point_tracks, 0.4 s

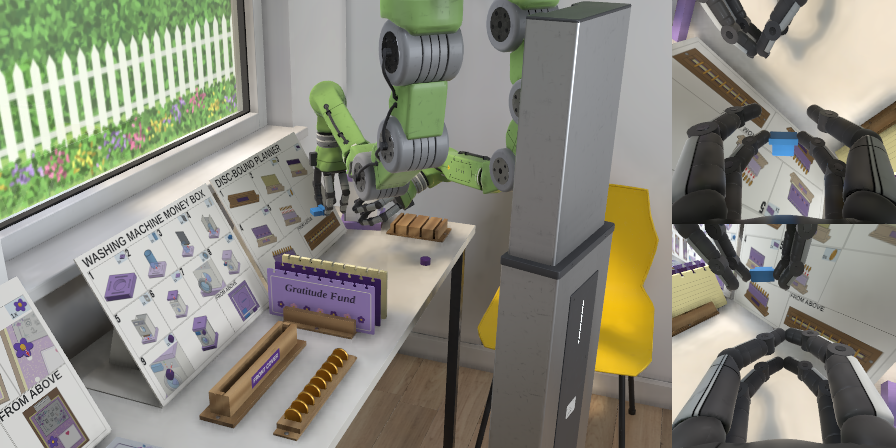R 64 -24 1932, -85 51 -14, -35 -35 87, 0, tips 19 -5 146, 18 8 146, -18 5 146, -18 -8 146. L -12 -47 1858, 2 93 37, 36 34 -87, 48, tips 19 32 146, 18 -32 147, -18 -24 151, -18 23 150. Base. Camera 812, -1 -93 -38
0: (400.7, 189.0, 1.949)
1: (362.1, 214.7, 1.923)
2: (359.0, 212.0, 1.941)
3: (0.019, -0.005, 0.146)
4: (0.018, 0.008, 0.146)
5: (-0.018, 0.005, 0.146)
6: (-0.018, -0.008, 0.146)
10: (328.7, 155.3, 1.813)
11: (334.9, 207.9, 1.828)
12: (324.9, 198.8, 1.887)
13: (0.019, 0.032, 0.146)
14: (0.018, -0.032, 0.147)
15: (-0.018, -0.024, 0.151)
16: (-0.018, 0.023, 0.150)
base: (0.000, 0.000, 0.000)

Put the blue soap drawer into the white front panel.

0: (400.6, 189.0, 1.948)
1: (361.9, 214.7, 1.923)
2: (358.9, 212.0, 1.941)
3: (0.019, -0.002, 0.145)
4: (0.018, 0.005, 0.144)
5: (-0.018, 0.002, 0.144)
6: (-0.018, -0.004, 0.144)
10: (328.5, 155.4, 1.812)
11: (334.8, 208.0, 1.828)
12: (324.8, 198.9, 1.887)
13: (0.019, 0.032, 0.147)
15: (-0.018, -0.009, 0.147)
16: (-0.018, 0.010, 0.147)
base: (0.001, -0.004, -0.072)
